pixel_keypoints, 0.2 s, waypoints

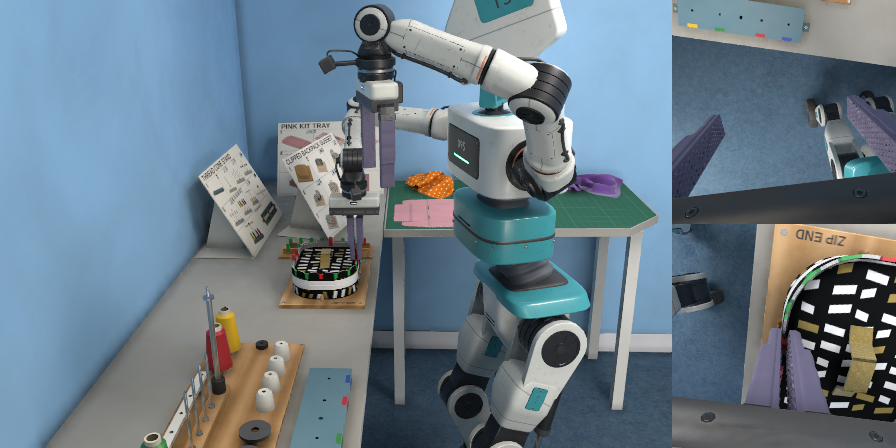R 54 81 1808, 4 94 34, -99 0 11, 7. L 76 -98 1236, 4 94 34, -18 -32 93, 128. Base. Camera 790, -4 -94 -34

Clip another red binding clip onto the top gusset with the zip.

R517482501526545501511545502 L539321500 B500500500
